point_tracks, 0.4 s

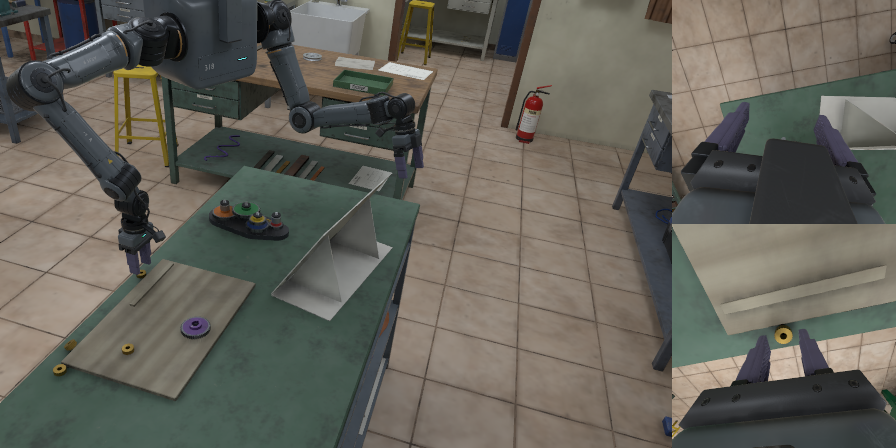R -554 115 1572, -8 84 54, -32 49 -81, 41. L 245 -178 1812, 19 92 34, -61 39 -69, 94. Base. Camera 1031, 8 -84 -54
0: (134.6, 228.2, 1.508)
1: (145.7, 257.7, 1.597)
2: (132.6, 269.6, 1.548)
10: (404.6, 132.5, 1.771)
11: (401.0, 174.1, 1.773)
12: (418.9, 162.9, 1.852)
base: (0.000, 0.000, 0.000)

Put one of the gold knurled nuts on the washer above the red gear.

0: (135.6, 236.8, 1.525)
1: (142.2, 269.5, 1.598)
2: (137.7, 273.6, 1.580)
10: (404.6, 132.4, 1.771)
11: (401.0, 174.0, 1.773)
12: (419.0, 162.9, 1.852)
